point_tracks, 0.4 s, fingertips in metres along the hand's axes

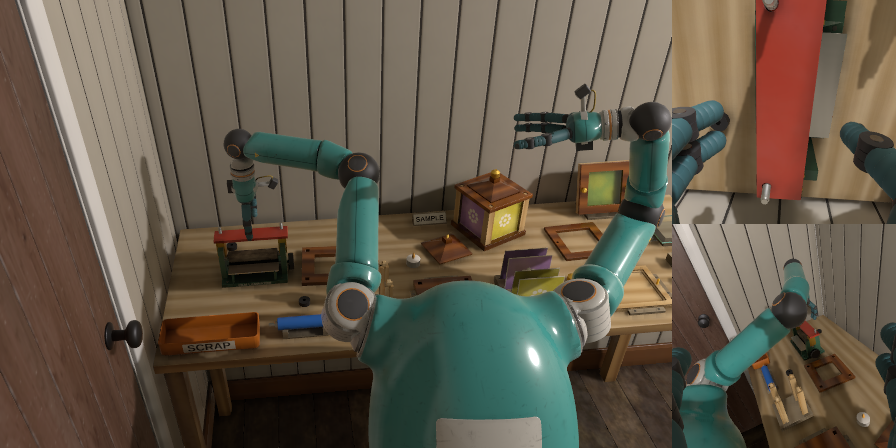R 374 -183 1248, -95 5 30, 25 -43 87, 126, tips 0 -75 146, 12 74 147, -12 74 147. L -223 -2 1603, 2 80 60, 9 60 -80, 81, tips 0 48 146, 12 -49 147, -12 -49 147. Base. Camera 1878, -3 -81 -58
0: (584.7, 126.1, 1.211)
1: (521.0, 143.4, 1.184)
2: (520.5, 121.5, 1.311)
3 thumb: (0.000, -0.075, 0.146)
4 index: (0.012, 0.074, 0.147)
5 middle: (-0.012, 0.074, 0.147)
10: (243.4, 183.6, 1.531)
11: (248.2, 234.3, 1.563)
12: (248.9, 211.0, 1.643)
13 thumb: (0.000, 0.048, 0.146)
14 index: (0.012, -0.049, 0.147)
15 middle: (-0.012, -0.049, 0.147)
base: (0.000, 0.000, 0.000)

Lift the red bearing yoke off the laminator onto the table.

0: (584.7, 126.1, 1.212)
1: (521.0, 143.3, 1.184)
2: (520.4, 121.5, 1.311)
10: (244.7, 193.4, 1.548)
11: (249.5, 239.9, 1.592)
12: (249.9, 223.0, 1.650)
13 thumb: (0.000, 0.040, 0.146)
14 index: (0.012, -0.030, 0.147)
15 middle: (-0.012, -0.029, 0.147)
